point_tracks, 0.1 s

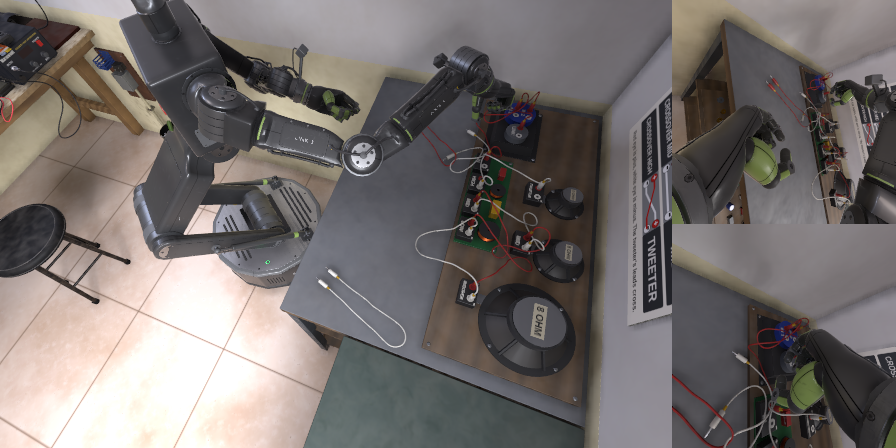R 402 -288 894, 22 60 77, 81 -55 20, 11, tips 18 29 107, 18 66 108, 7 43 74, -10 40 66, -22 39 60. L 50 -300 917, 67 68 -30, -64 33 -69, 4, tips 17 -33 107, 18 -61 108, 7 -43 74, -10 -40 66, -21 -40 59. Base. Camera 807, -9 -46 -88
0: (491.3, 73.4, 0.801)
1: (480.8, 118.5, 0.891)
2: (489.0, 112.9, 0.897)
3: (0.018, 0.029, 0.107)
4: (0.018, 0.066, 0.108)
5: (0.007, 0.043, 0.074)
6: (-0.010, 0.040, 0.066)
7: (-0.022, 0.039, 0.060)
10: (324.2, 89.6, 0.952)
11: (350.4, 114.6, 0.908)
12: (355.6, 113.6, 0.925)
13: (0.017, -0.033, 0.107)
14: (0.018, -0.061, 0.108)
15: (0.007, -0.043, 0.074)
16: (-0.010, -0.040, 0.066)
17: (-0.021, -0.040, 0.059)
base: (0.000, 0.000, 0.000)

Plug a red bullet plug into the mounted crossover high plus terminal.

0: (479.0, 71.3, 0.826)
1: (461.0, 110.9, 0.928)
2: (469.0, 105.9, 0.935)
3: (0.018, 0.028, 0.107)
7: (-0.021, 0.039, 0.060)
10: (324.3, 89.6, 0.952)
11: (350.4, 114.6, 0.909)
12: (355.6, 113.7, 0.925)
13: (0.017, -0.033, 0.106)
15: (0.007, -0.044, 0.073)
